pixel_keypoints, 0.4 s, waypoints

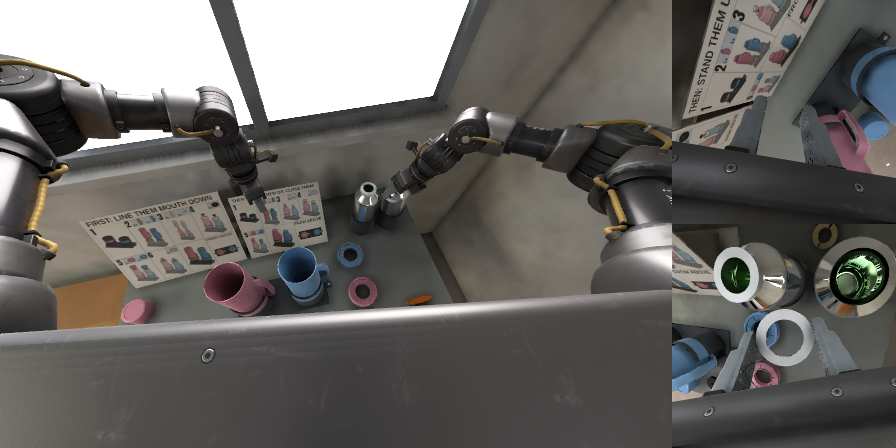R 187 -101 730, -35 34 87, 85 -29 45, 54. L -230 -63 673, 0 50 87, 50 75 -43, 35. Base. Camera 873, 0 -49 -87

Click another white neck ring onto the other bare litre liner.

R580387504552422524567413505 L409427500
